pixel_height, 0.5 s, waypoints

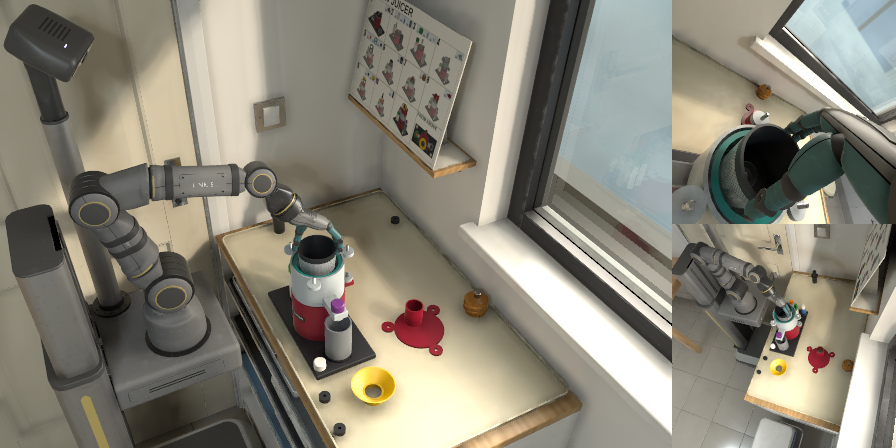R -44 924 1085, 3 100 0, 100 -3 -7, 80, tips 12 -9 104, 18 84 105, 3 83 105. Base. Camera 1177, 0 62 78, 100 0 0

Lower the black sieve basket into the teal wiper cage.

R317257223500500500485t501521503i499486503m501493500 B500500500
